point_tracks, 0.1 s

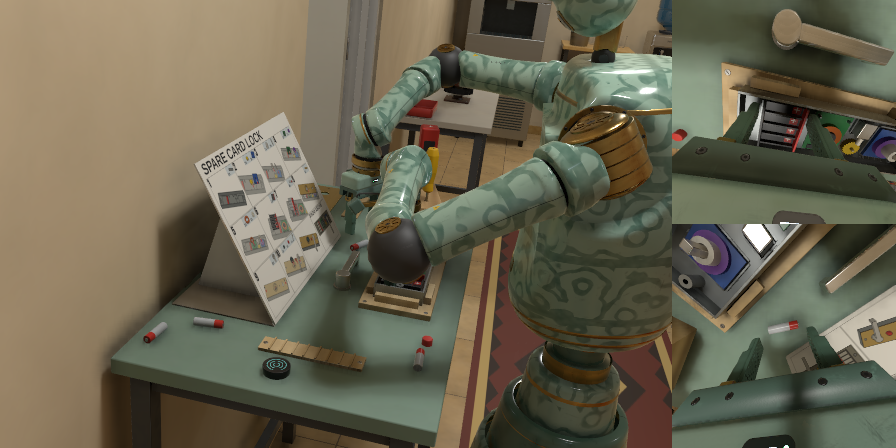R 54 1 1496, -9 92 38, -67 23 -71, 62. L 109 95 1326, -8 92 38, 25 -35 90, 66. Base. Camera 613, 8 -92 -37
0: (366.1, 170.0, 1.451)
1: (372.3, 219.1, 1.525)
2: (347.6, 227.8, 1.467)
10: (399.6, 214.6, 1.280)
11: (396.5, 264.3, 1.365)
12: (388.3, 283.1, 1.287)
base: (0.000, 0.000, 0.000)

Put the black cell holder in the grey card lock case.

0: (366.1, 170.1, 1.451)
1: (372.3, 219.1, 1.526)
2: (347.5, 227.9, 1.467)
10: (399.4, 214.8, 1.281)
11: (396.6, 263.8, 1.367)
12: (387.9, 283.9, 1.285)
